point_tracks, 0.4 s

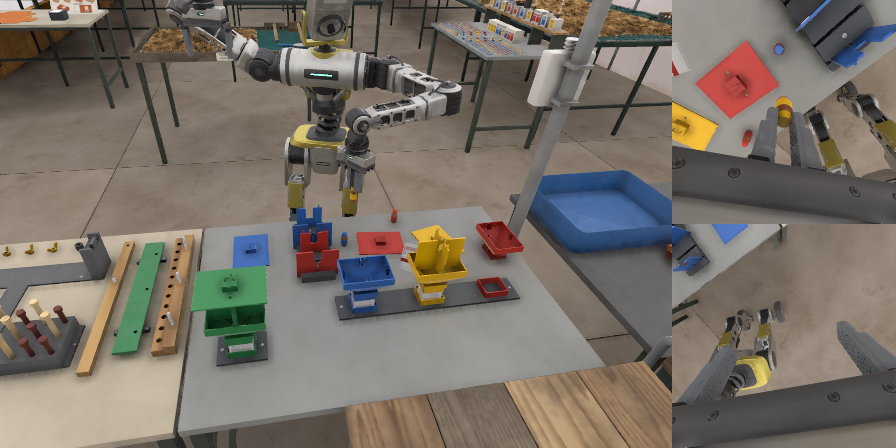R -370 -503 1174, -3 79 61, -99 -11 9, 110. L 55 -116 1223, -3 79 61, -71 -45 54, 15. Base. Camera 1651, 3 -79 -61
0: (202.1, 6.0, 1.100)
1: (230.6, 53.3, 1.168)
2: (188.1, 50.3, 1.180)
10: (355.4, 149.6, 1.150)
11: (348.8, 182.8, 1.233)
12: (357.1, 187.2, 1.214)
base: (0.000, 0.000, 0.000)

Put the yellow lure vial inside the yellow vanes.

0: (201.8, 5.8, 1.102)
1: (230.3, 53.1, 1.169)
2: (187.8, 50.2, 1.181)
10: (354.4, 149.6, 1.149)
11: (348.7, 183.0, 1.231)
12: (355.8, 186.8, 1.215)
base: (0.016, 0.000, 0.018)
